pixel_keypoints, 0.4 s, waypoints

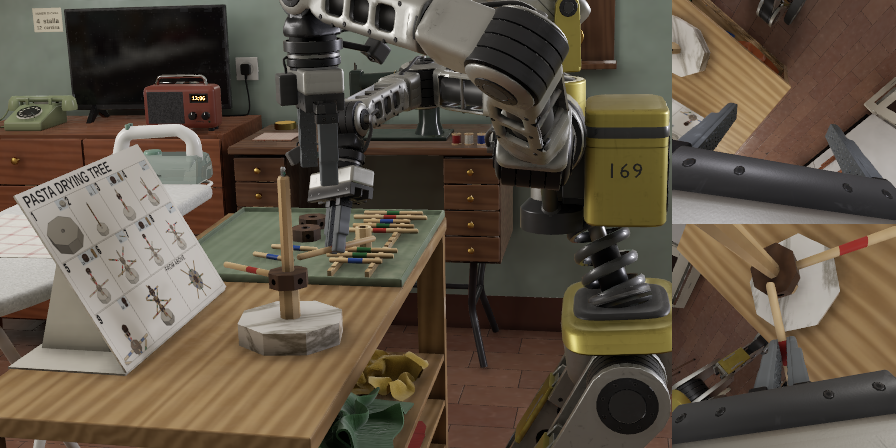R -1 34 1782, -9 98 -20, -62 10 78, 9. L -21 -70 1350, 4 97 24, 22 23 -95, 110. Base. Camera 1391, -4 -97 -24

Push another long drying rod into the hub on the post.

R505423501502531503495533499 L476263501492427501471398501 B500500500
